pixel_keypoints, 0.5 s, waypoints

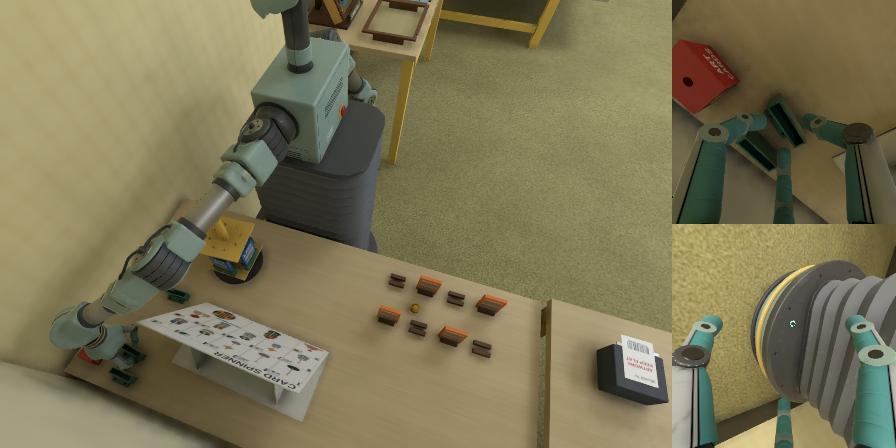R 113 -177 1782, -3 88 47, -67 34 -66, 142, tips 0 -82 147, 71 41 147, -71 41 147. L -599 361 1002, 1 53 85, 46 -75 47, 46, tips 0 31 147, 27 -16 147, -27 -16 147. Base. Camera 1820, -1 -53 -85

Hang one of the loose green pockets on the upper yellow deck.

R522413501531440500511453500m500500500 L270673515301675512286703516t500500500i500500500m500500500 B500500500
